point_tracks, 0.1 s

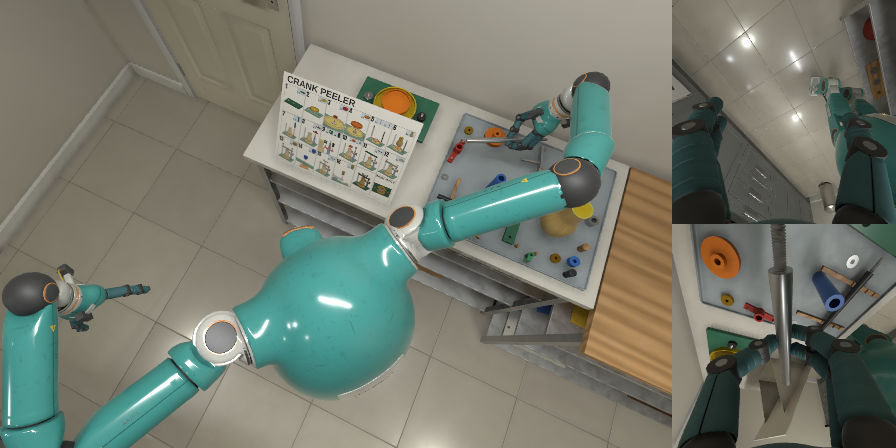R 502 -242 1048, -32 28 90, 0 96 -30, 9, tips 0 -13 145, 12 12 146, -12 13 146. L -506 186 836, 0 30 95, 86 -48 15, 126, tips 0 75 145, 12 -74 147, -12 -74 147. Base. Camera 1131, 0 -30 -95
0: (547.1, 115.1, 0.940)
1: (510.8, 133.6, 1.052)
2: (512.2, 142.5, 1.044)
3: (0.000, -0.013, 0.145)
4: (0.012, 0.012, 0.146)
5: (-0.012, 0.013, 0.146)
10: (76.2, 299.8, 0.721)
11: (142.0, 288.8, 0.847)
12: (80.4, 322.1, 0.824)
13: (0.000, 0.075, 0.145)
14: (0.012, -0.074, 0.147)
15: (-0.012, -0.074, 0.147)
base: (0.000, 0.000, 0.000)

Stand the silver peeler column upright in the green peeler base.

0: (547.1, 115.0, 0.939)
1: (510.9, 134.8, 1.050)
2: (511.9, 141.0, 1.045)
3: (0.000, 0.012, 0.131)
4: (0.012, -0.006, 0.137)
5: (-0.012, -0.007, 0.137)
10: (75.9, 299.6, 0.721)
11: (141.7, 288.7, 0.847)
12: (80.2, 322.0, 0.825)
base: (-0.015, -0.024, 0.052)
